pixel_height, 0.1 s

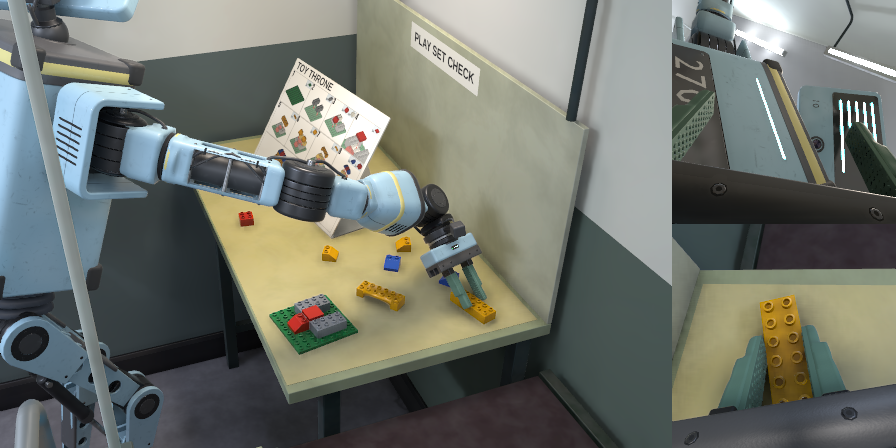R 274 961 1221, 44 67 -60, -80 -1 -60, 30. L -525 747 1593, 58 -57 -58, 12 -65 75, 110. Base. Camera 987, 0 54 84, 100 0 0

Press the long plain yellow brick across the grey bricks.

R472297027500500500470 L100118240
